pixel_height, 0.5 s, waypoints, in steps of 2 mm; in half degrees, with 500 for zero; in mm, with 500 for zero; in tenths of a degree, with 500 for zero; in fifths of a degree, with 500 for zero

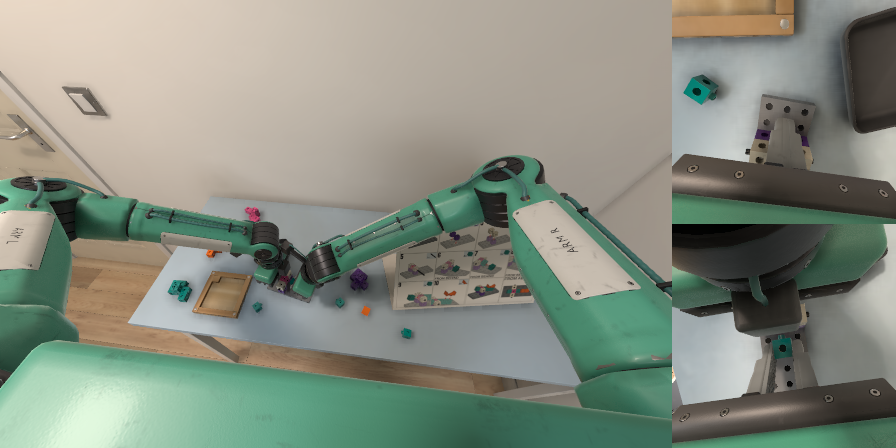R -116 659 323, -45 87 19, 32 -4 95, 19. L -175 681 343, -1 100 1, 32 0 95, 0. Base. Head 6 50. Camera 1486, 0 77 64, 100 0 0

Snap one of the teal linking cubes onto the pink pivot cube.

R296282413499500500481 L278280399500500500501 B500500500
